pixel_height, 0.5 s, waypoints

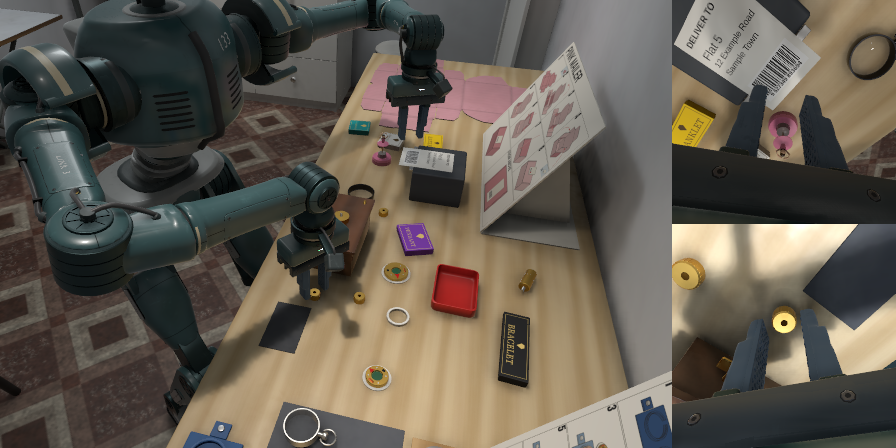R -27 621 586, 0 100 0, -81 0 -59, 28. L 168 510 934, 0 100 0, -98 0 -21, 29. Base. Camera 646, 1 63 77, 100 -2 0

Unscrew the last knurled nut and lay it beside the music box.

R313252099499593500503 L410131135 B500501500
